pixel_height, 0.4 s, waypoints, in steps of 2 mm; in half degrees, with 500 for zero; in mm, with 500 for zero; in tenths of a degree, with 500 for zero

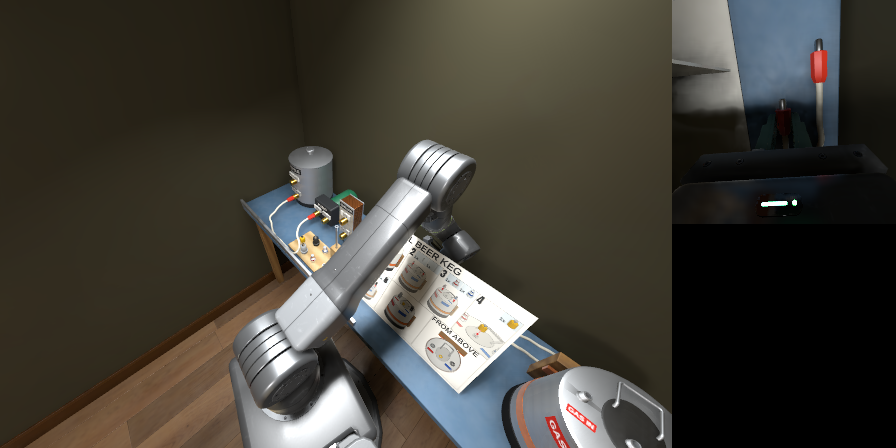R 345 754 461, -13 98 16, 75 -1 66, 20. Base. Camera 1528, 0 71 70, 100 0 0

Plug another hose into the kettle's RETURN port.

R427273392500500500480 B500500500
